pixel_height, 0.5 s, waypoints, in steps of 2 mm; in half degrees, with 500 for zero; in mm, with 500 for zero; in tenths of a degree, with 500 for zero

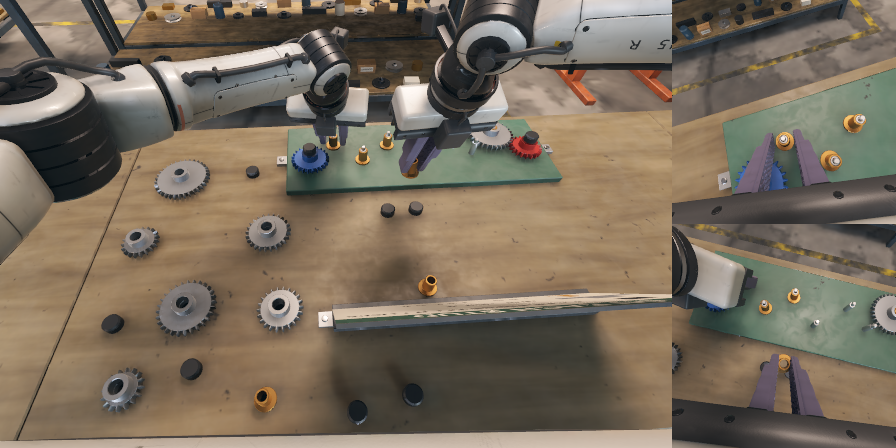R 127 374 398, -6 94 33, 99 1 16, 17. L -6 442 545, 5 86 50, 99 0 -10, 30. Base. Camera 1303, 0 81 59, 100 0 0

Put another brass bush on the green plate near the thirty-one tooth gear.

R441124465501507500484 L332134434500500500500 B500500500
